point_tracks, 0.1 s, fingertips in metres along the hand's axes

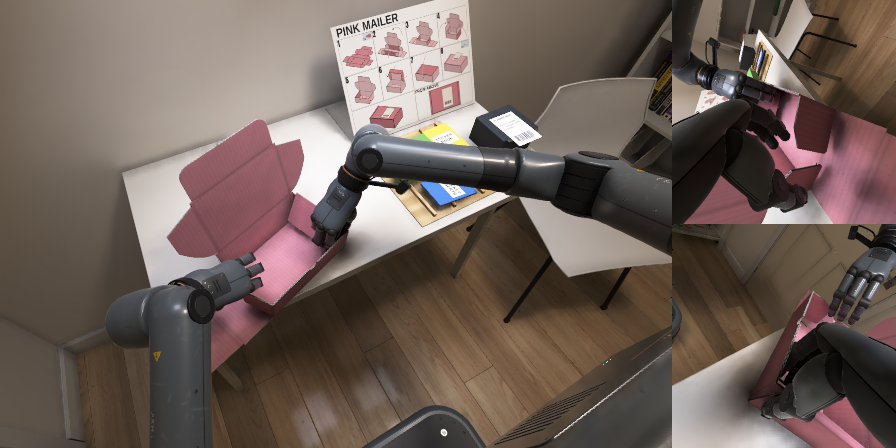R -3 27 810, -7 49 87, -66 63 -41, 30, tips 19 18 127, 25 65 126, 6 65 126, -13 40 64. L -195 118 700, -24 11 97, -88 40 -26, 60, tips 17 -8 124, 27 -85 125, 6 -85 125, -16 -85 121. Base. Camera 1501, 0 -59 -81
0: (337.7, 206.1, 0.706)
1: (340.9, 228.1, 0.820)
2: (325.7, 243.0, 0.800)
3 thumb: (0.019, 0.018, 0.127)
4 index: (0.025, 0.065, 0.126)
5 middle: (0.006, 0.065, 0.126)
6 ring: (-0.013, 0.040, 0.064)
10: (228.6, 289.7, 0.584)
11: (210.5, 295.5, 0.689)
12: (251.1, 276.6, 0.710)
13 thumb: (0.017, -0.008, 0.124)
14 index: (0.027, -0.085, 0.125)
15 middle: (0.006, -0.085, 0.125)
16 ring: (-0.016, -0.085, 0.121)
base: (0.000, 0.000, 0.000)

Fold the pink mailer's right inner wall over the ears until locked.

0: (337.0, 208.0, 0.709)
1: (338.4, 231.7, 0.820)
2: (327.7, 242.2, 0.806)
3 thumb: (0.023, 0.045, 0.122)
4 index: (0.024, 0.054, 0.123)
5 middle: (0.006, 0.053, 0.122)
10: (219.4, 290.5, 0.565)
11: (208.3, 299.7, 0.674)
12: (248.0, 276.3, 0.691)
13 thumb: (0.017, -0.009, 0.124)
